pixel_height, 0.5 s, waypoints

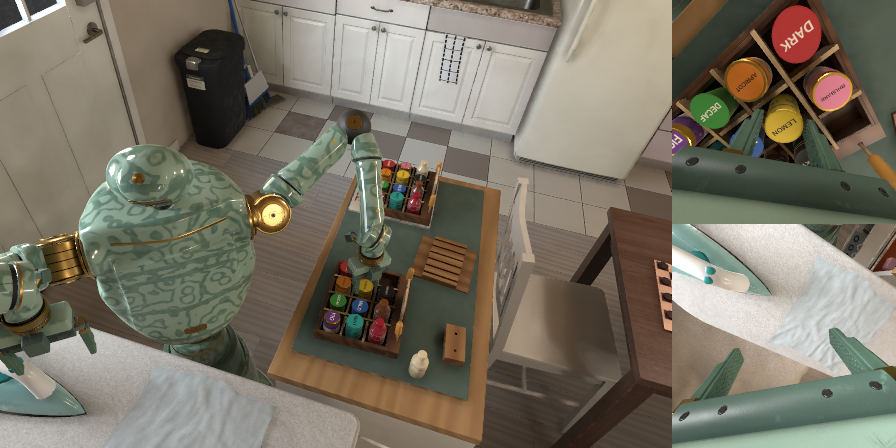R -462 812 442, 0 100 0, 92 0 39, 110. L 154 1071 837, 0 100 0, 90 0 43, 51. Base. Camera 1149, 5 70 71, 100 -6 0

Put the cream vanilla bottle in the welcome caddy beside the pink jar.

R055356336 L375285131500500500496 B500500500
